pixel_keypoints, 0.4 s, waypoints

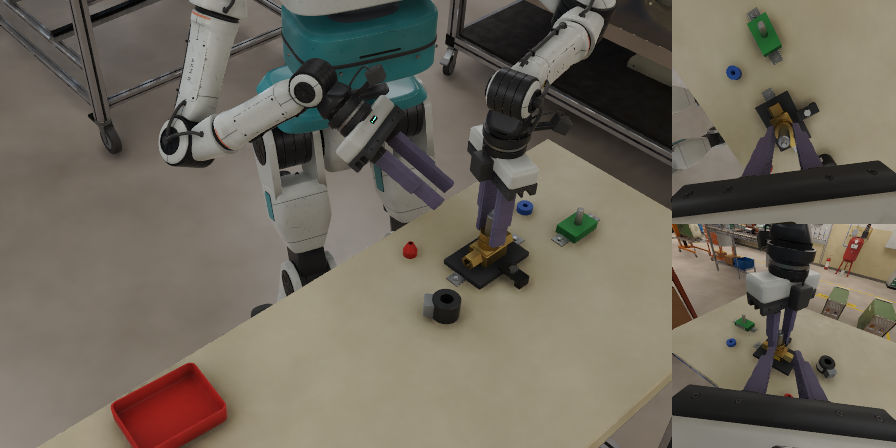R 161 -51 1366, 76 64 9, -43 61 -67, 35. L 246 10 1387, 0 74 67, 35 63 -69, 32. Base. Camera 1004, 0 -74 -67

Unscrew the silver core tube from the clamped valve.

R545362506608422505595452506 L662420500666513510640503491 B500500500
